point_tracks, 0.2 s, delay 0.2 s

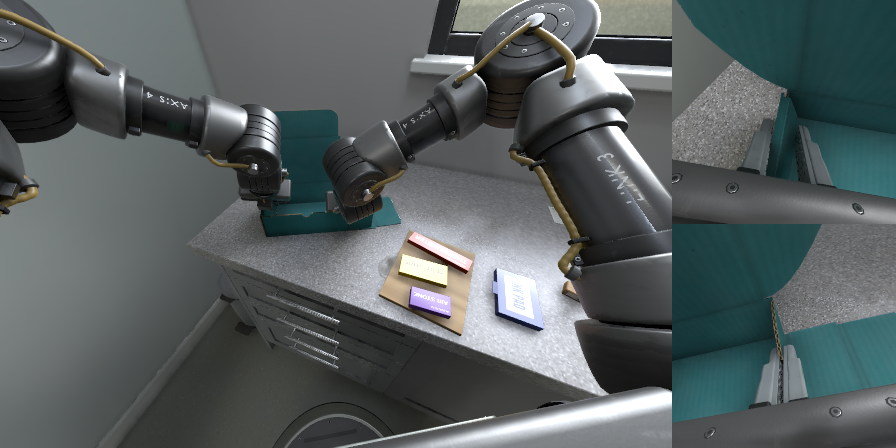R 24 -65 621, -7 -9 99, 99 -7 7, 2. L -183 -63 616, -21 17 96, 98 5 20, 25. Base. Head -8 44. Camera 424, 0 -72 -69
0: (349.8, 199.2, 0.502)
1: (339.8, 200.0, 0.620)
2: (347.7, 199.5, 0.622)
10: (264.3, 185.6, 0.500)
11: (276.9, 200.6, 0.620)
12: (259.9, 199.5, 0.611)
base: (0.000, 0.000, 0.000)
head: (-0.141, 0.770)

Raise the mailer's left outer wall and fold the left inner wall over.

0: (348.8, 201.9, 0.509)
1: (339.7, 201.6, 0.627)
2: (346.8, 201.0, 0.628)
10: (260.9, 185.8, 0.501)
11: (273.7, 200.3, 0.621)
12: (262.9, 200.2, 0.616)
base: (0.000, 0.000, 0.001)
